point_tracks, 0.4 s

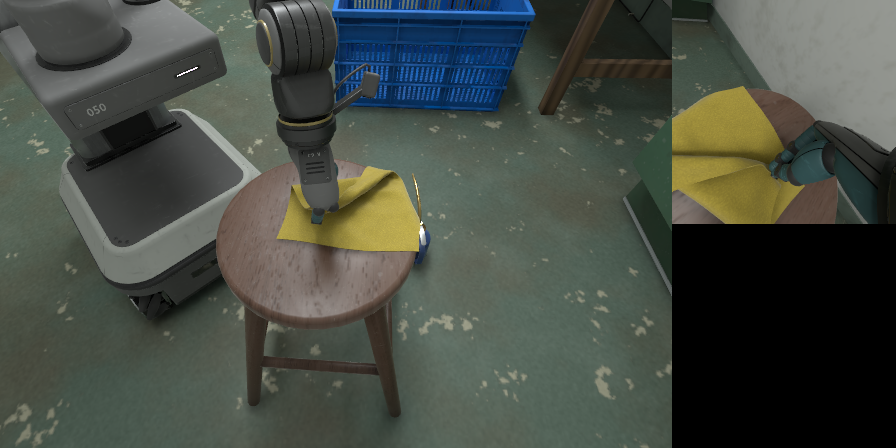R -15 -24 505, -1 29 96, 10 95 -29, 0, tips 11 35 105, 18 37 104, 2 41 107. Camera 879, -3 -60 -80
0: (321.5, 167.1, 0.391)
1: (323.4, 198.6, 0.508)
2: (324.8, 212.3, 0.502)
3: (0.011, 0.035, 0.105)
4: (0.018, 0.037, 0.104)
5: (0.002, 0.041, 0.107)

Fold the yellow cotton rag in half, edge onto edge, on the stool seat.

0: (325.5, 114.0, 0.410)
1: (324.5, 168.4, 0.523)
2: (327.9, 180.1, 0.514)
3: (0.014, 0.049, 0.099)
4: (0.016, 0.030, 0.101)
5: (0.004, 0.033, 0.103)
